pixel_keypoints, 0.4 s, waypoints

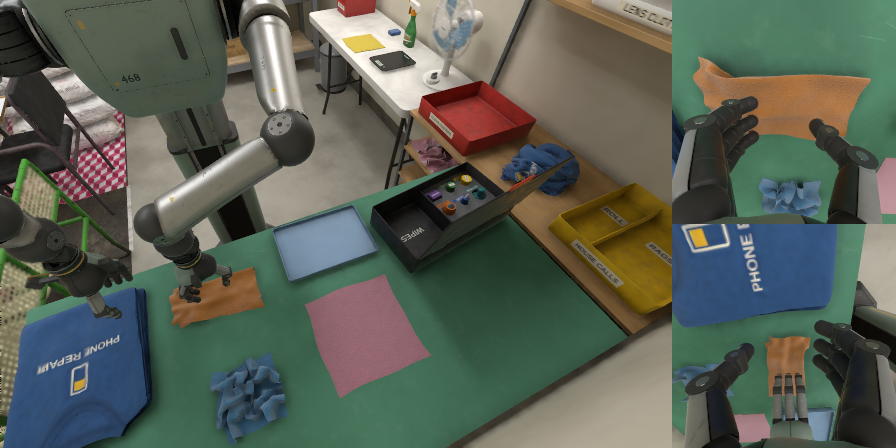R -508 165 700, 0 59 80, -36 -75 55, 69, tips 0 -45 145, 23 42 147, 0 42 147, -23 42 147. L -335 167 811, -1 59 81, 94 -27 21, 59, tips 0 39 145, 23 -38 147, 0 -38 147, -23 -38 147. Base. Camera 820, 0 -59 -81

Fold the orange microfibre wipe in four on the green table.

R245569498279634496281578501t500500500i500500500m500500500r500500500 L357559501391584503357599499t500500500i500500500m500500500r500500500 B500500500
